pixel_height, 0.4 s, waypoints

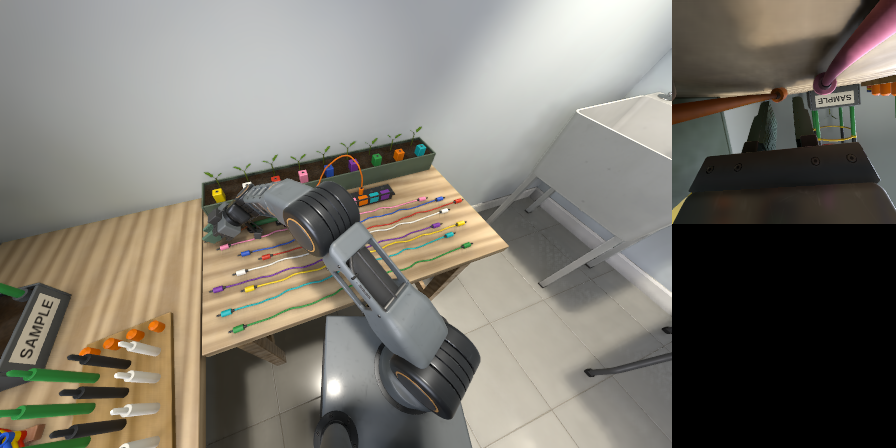R -382 567 388, -79 56 -23, 28 1 -96, 23. Base. Head 1 53. Camera 603, 0 80 60, 100 0 0

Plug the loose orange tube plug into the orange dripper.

R212236018500489497500 B500500500
